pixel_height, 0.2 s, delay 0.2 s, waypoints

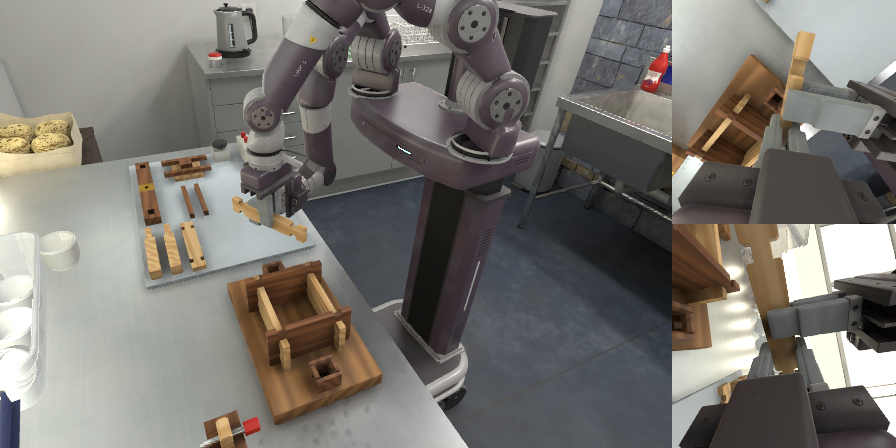R -146 497 732, -56 -1 -83, 1 -100 0, 31. L -115 493 704, 0 100 -1, 55 0 83, 11. Base. Camera 673, 2 58 81, 100 -4 0

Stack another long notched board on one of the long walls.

R256210178500500500511 L269217181500500500489 B500500500
